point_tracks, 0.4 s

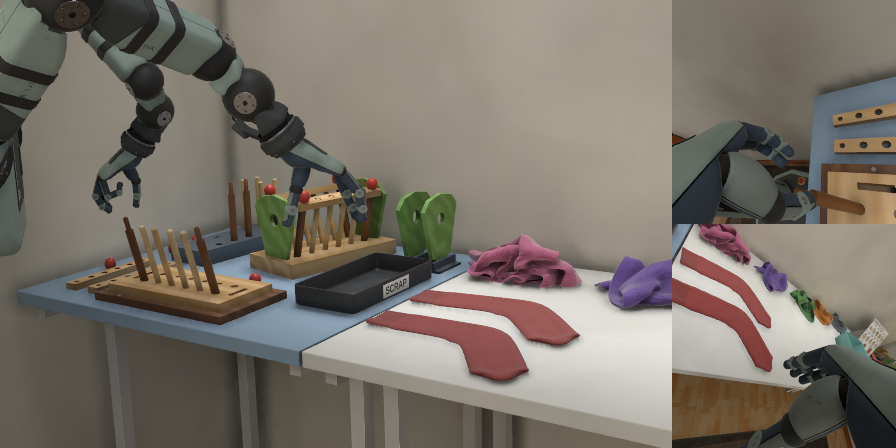R -19 -10 1359, 4 98 21, 96 -9 25, 81, tips 13 -10 103, 18 89 104, 3 90 105, -11 90 102. L -411 -38 1872, 12 92 37, 99 -15 7, 39, tips 13 -14 105, 20 -66 105, 5 -65 105, -8 -34 54. Base. Camera 531, -4 -98 -21
0: (317.9, 130.1, 1.334)
1: (286.4, 219.2, 1.346)
2: (356.2, 212.6, 1.372)
3: (0.013, -0.010, 0.103)
4: (0.018, 0.089, 0.104)
5: (0.003, 0.090, 0.105)
6: (-0.011, 0.090, 0.102)
10: (108.4, 143.6, 1.827)
11: (136.4, 200.7, 1.874)
12: (105.8, 205.4, 1.870)
13: (0.013, -0.014, 0.105)
14: (0.020, -0.066, 0.105)
15: (0.005, -0.065, 0.105)
16: (-0.008, -0.034, 0.054)
base: (0.000, 0.000, 0.000)

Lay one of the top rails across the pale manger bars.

0: (319.0, 130.5, 1.335)
1: (287.5, 219.5, 1.347)
2: (357.1, 213.0, 1.373)
10: (118.2, 165.7, 1.921)
11: (139.5, 224.1, 1.947)
12: (113.4, 223.5, 1.965)
13: (0.013, -0.013, 0.105)
16: (-0.008, -0.033, 0.056)
